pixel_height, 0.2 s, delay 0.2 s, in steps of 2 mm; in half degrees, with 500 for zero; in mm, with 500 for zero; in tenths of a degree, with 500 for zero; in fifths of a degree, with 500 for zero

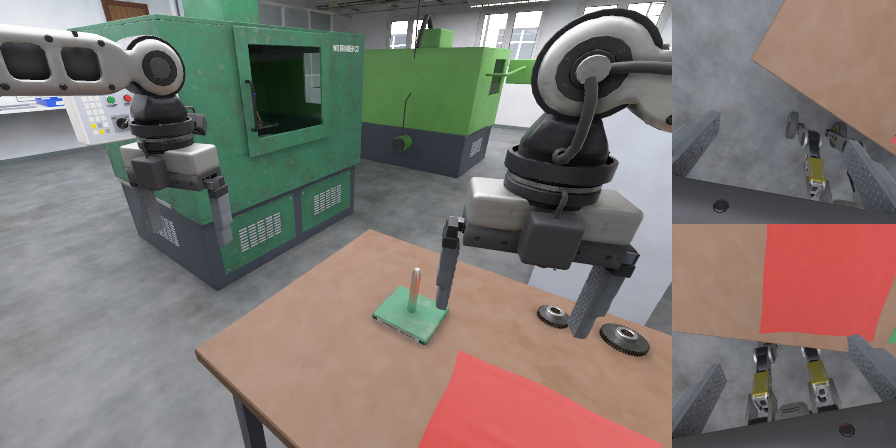R 167 213 232, 0 100 0, 95 0 -31, 110. L -212 216 395, 0 100 0, 95 0 -30, 110. Base. Head 18 28. Camera 1367, 0 46 89, 100 0 0

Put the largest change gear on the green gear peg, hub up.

R507307577500500500500 L187229576500500500500 B573496433
